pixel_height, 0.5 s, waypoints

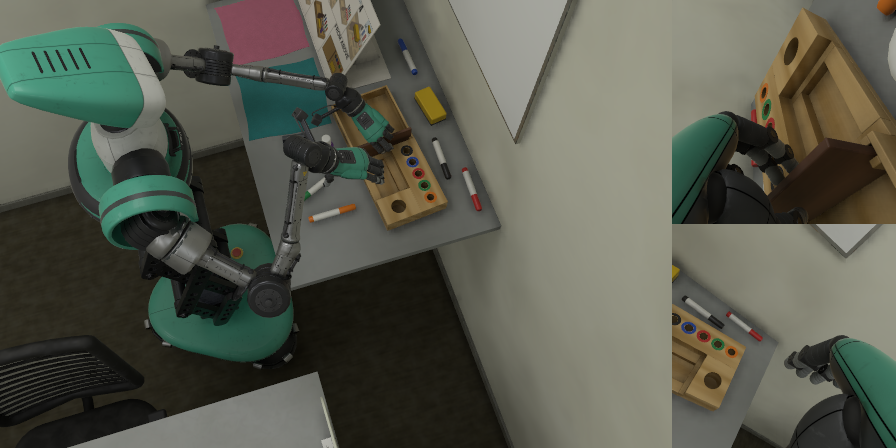R -20 1395 732, 0 100 0, 96 0 28, 96, tips 15 -12 123, 21 106 124, 4 106 125, -13 107 122, -28 104 102. L 64 1690 993, 44 89 14, -47 10 88, 26, tips 15 -26 124, 26 -67 125, 6 -67 125, -10 -40 64, -22 -38 59. Base. Camera 1761, -4 92 40, 100 4 0

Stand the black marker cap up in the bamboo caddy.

R351175365 L382140078500500500499t500500500i499500500m500500500r500500502l500500500
